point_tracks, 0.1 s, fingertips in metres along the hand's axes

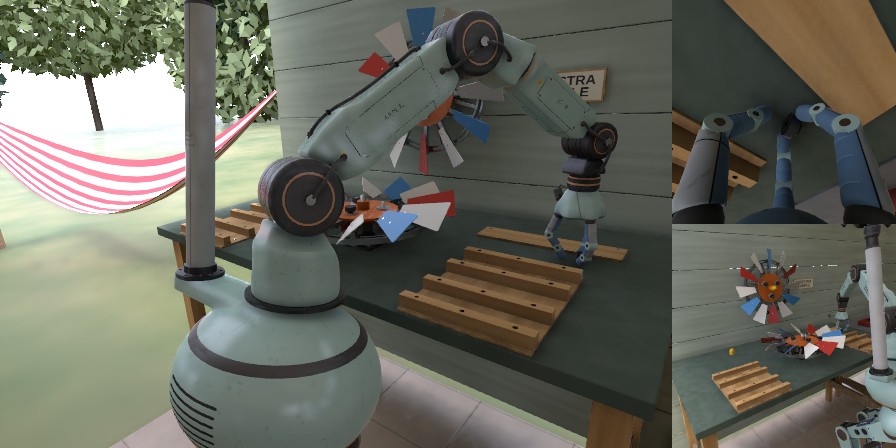R 529 67 911, 7 95 31, 87 10 -48, 33, tips 0 -24 146, 21 12 147, -21 12 146. Base. Camera 390, -6 -95 -31
0: (580.0, 201.1, 0.873)
1: (560.2, 251.8, 0.923)
2: (587.6, 254.9, 0.898)
3 thumb: (0.000, -0.024, 0.146)
4 index: (0.021, 0.012, 0.147)
5 middle: (-0.021, 0.012, 0.146)
base: (0.000, 0.000, 0.000)

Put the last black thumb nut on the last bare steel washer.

0: (580.0, 201.0, 0.873)
1: (564.8, 252.2, 0.919)
2: (582.8, 254.2, 0.902)
3 thumb: (0.000, -0.020, 0.145)
4 index: (0.015, 0.009, 0.145)
5 middle: (-0.015, 0.009, 0.144)
